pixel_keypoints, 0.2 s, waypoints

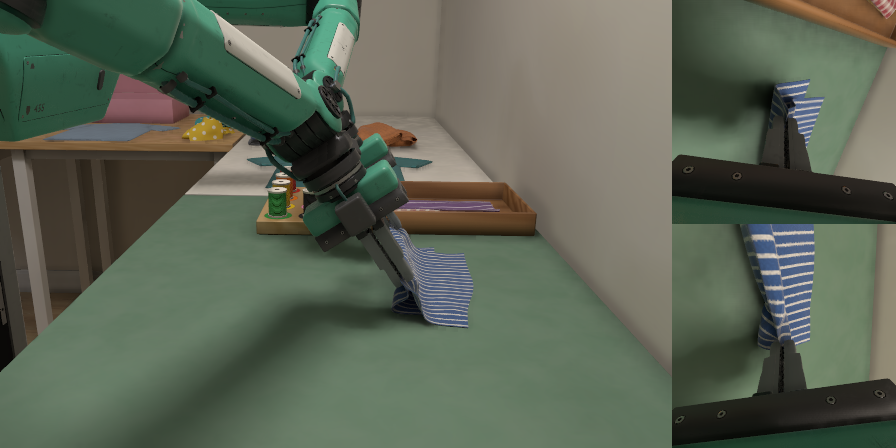R 74 56 729, 55 81 22, 84 -51 -20, 2. L 80 -1 920, 55 80 23, 83 -52 -19, 2. Base. Camera 321, 1 -96 -29

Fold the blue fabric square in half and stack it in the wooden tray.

R494463506544592504558580505 L497410504549503504539513504 B500500500
